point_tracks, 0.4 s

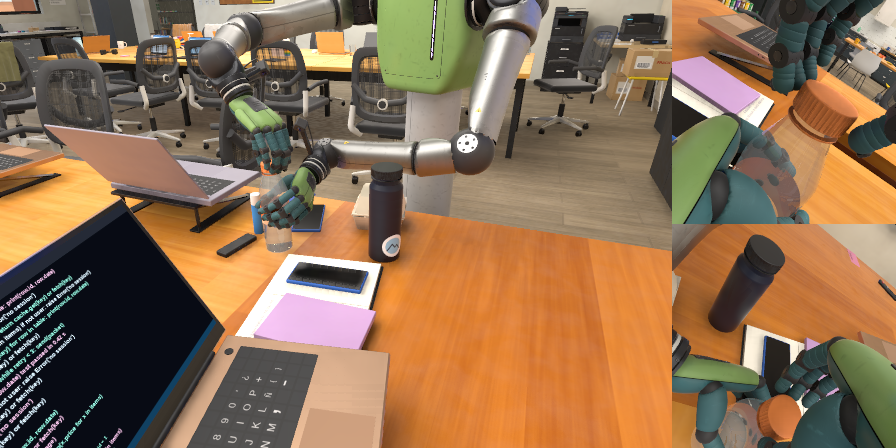R -132 -125 896, 3 89 45, 81 25 -54, 42, tips 15 18 124, 20 75 126, 4 75 126, -12 75 122, -28 78 109. L -154 -32 930, -84 54 -9, -34 -40 85, 29, tips 15 -20 123, 21 -64 124, 4 -65 125, -12 -73 121, -27 -76 109. Camera 489, -2 -89 -45
0: (264.7, 102.1, 0.842)
1: (259.7, 159.2, 0.913)
2: (281.8, 164.5, 0.879)
3: (0.015, 0.018, 0.124)
4: (0.020, 0.075, 0.126)
5: (0.004, 0.075, 0.126)
6: (-0.012, 0.075, 0.122)
7: (-0.028, 0.078, 0.109)
10: (310.0, 177.8, 0.941)
11: (260.0, 203.6, 0.951)
12: (264.7, 212.2, 0.909)
13: (0.015, -0.020, 0.123)
14: (0.021, -0.064, 0.124)
15: (0.004, -0.065, 0.125)
16: (-0.012, -0.073, 0.121)
17: (-0.027, -0.076, 0.109)

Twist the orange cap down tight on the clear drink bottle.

0: (262.7, 102.9, 0.839)
1: (260.2, 160.6, 0.907)
2: (277.4, 164.8, 0.880)
3: (0.015, 0.023, 0.124)
4: (0.021, 0.066, 0.126)
5: (0.004, 0.066, 0.126)
6: (-0.012, 0.067, 0.122)
7: (-0.028, 0.070, 0.109)
10: (310.1, 177.9, 0.941)
11: (260.7, 204.9, 0.945)
12: (264.0, 210.9, 0.915)
13: (0.015, -0.037, 0.121)
14: (0.021, -0.057, 0.123)
15: (0.004, -0.059, 0.123)
16: (-0.012, -0.069, 0.120)
17: (-0.026, -0.073, 0.109)
